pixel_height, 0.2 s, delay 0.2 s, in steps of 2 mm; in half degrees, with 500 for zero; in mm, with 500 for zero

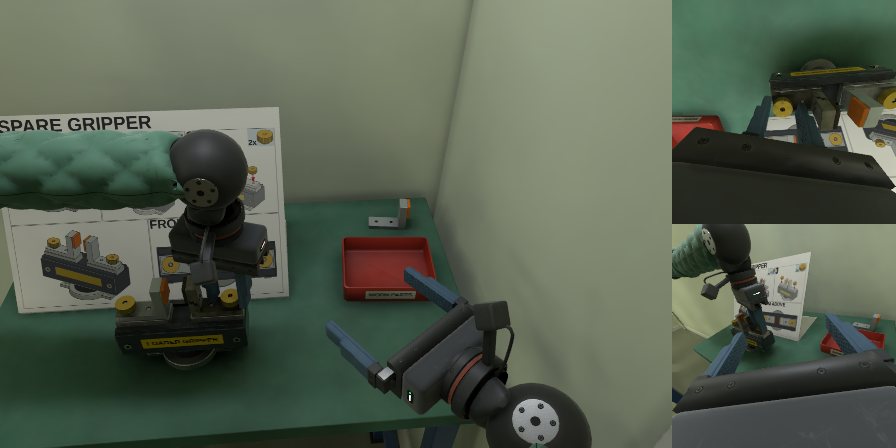R 54 463 388, -64 7 76, 76 -4 64, 110. L -137 548 474, -1 100 0, -98 -1 22, 34. Camera 1539, 1 66 75, 100 -2 0

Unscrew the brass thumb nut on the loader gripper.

R376304538500500500500 L228293496499606500500
